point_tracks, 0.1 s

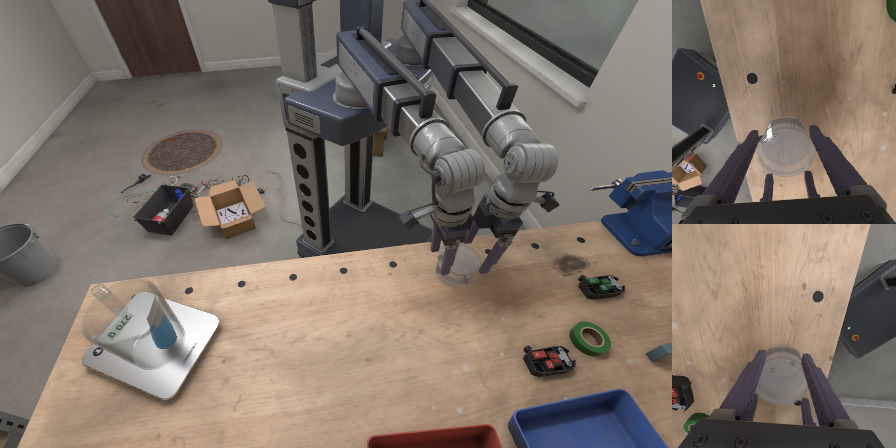R 224 73 692, 12 66 74, -14 -73 67, 50. L 305 63 698, -5 68 73, 14 73 -67, 71. Camera 1519, -3 -68 -74
0: (447.0, 219.8, 0.603)
1: (445.2, 270.6, 0.669)
2: (433.5, 244.5, 0.716)
10: (498.6, 213.1, 0.611)
11: (484.9, 269.3, 0.668)
12: (466.8, 236.3, 0.729)

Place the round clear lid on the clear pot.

0: (446.7, 219.7, 0.604)
1: (445.3, 270.5, 0.669)
2: (433.7, 244.6, 0.716)
10: (497.6, 212.9, 0.612)
11: (483.1, 268.5, 0.670)
12: (466.1, 236.4, 0.729)
